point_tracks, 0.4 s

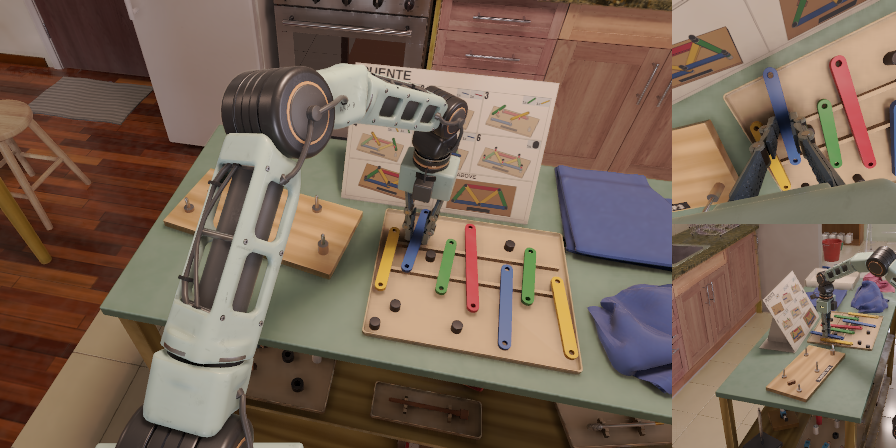R 166 15 969, 0 69 72, 93 26 -25, 21. Base. Camera 748, 0 -69 -72
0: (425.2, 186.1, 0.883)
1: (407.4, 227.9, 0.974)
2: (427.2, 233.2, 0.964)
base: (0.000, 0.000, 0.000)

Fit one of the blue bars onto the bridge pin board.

0: (425.6, 183.2, 0.877)
1: (412.8, 226.8, 0.967)
2: (422.6, 229.4, 0.962)
